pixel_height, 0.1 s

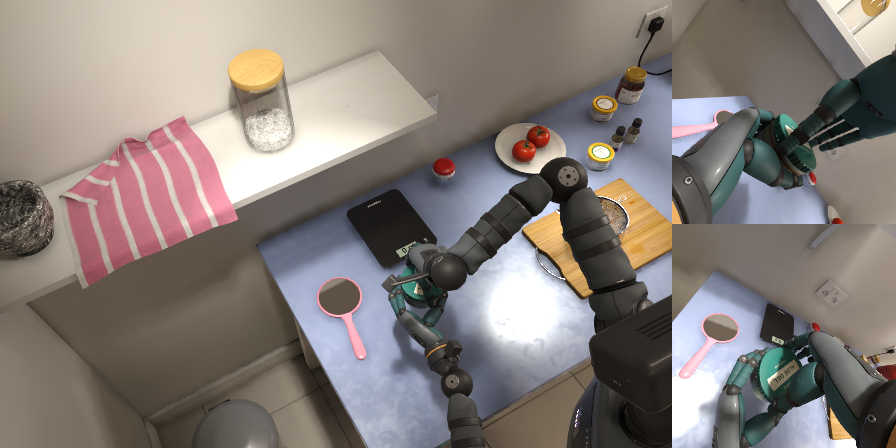R 99 1118 652, 1 100 -1, -20 1 98, 90, tips 8 -4 125, 25 101 126, 6 103 125, -12 100 122, -28 96 107. L 107 1150 660, 27 0 96, 96 0 -27, 79, tips 14 -2 125, 20 -97 125, 3 -95 126, -12 -94 122, -27 -95 107. Camera 1351, -6 81 59, 100 7 0

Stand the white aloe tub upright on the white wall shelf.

R419281232498499505506t502495498i499504499m499504500r500507500l500506497 L422285203500500500485t504460496i499526501m500509499r500500500l500500500
